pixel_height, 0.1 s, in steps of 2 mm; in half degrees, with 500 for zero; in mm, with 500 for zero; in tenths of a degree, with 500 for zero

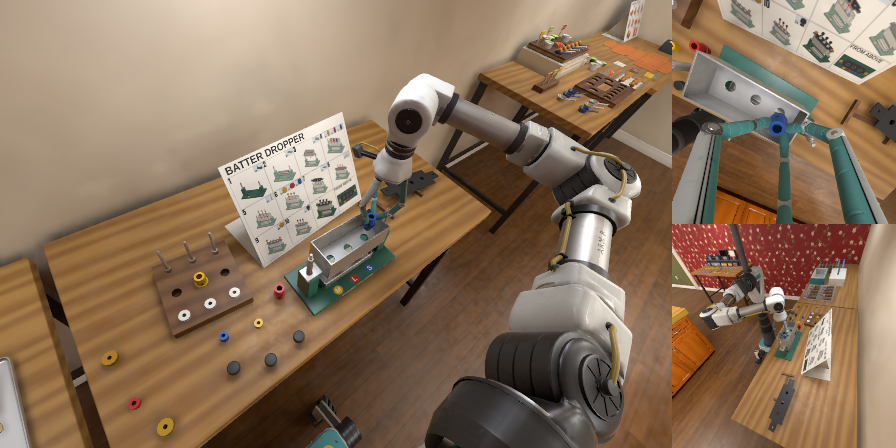R 177 571 497, 0 100 0, 77 0 63, 15, tips 0 -28 200, 6 4 200, -6 4 200. Base. Camera 1627, 11 78 62, 99 -13 0

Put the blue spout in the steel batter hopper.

R372220515500500500486t500507499i497495498m503495498 B500500500
